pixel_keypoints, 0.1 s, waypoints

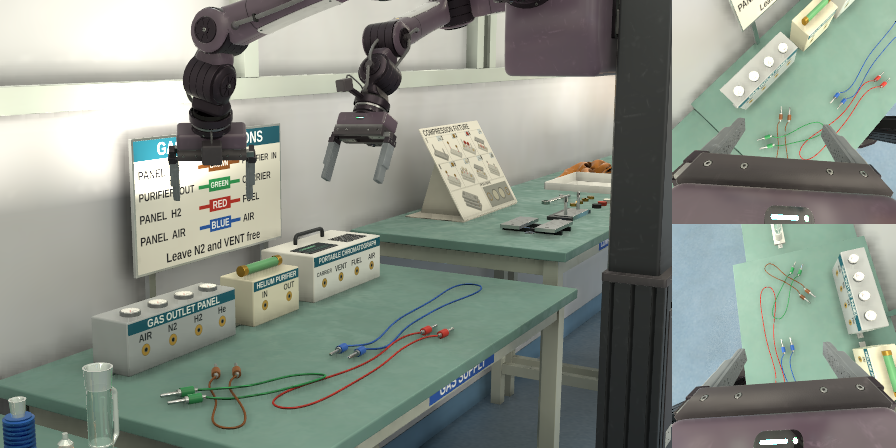R 31 -92 1807, -26 94 -24, -80 -6 60, 110. L -207 -55 1627, -5 82 57, 99 -3 12, 110. Base. Camera 1307, 0 -98 -17

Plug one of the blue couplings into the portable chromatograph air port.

R530340507547431514487425507 L375357500416449500338452500 B500501500
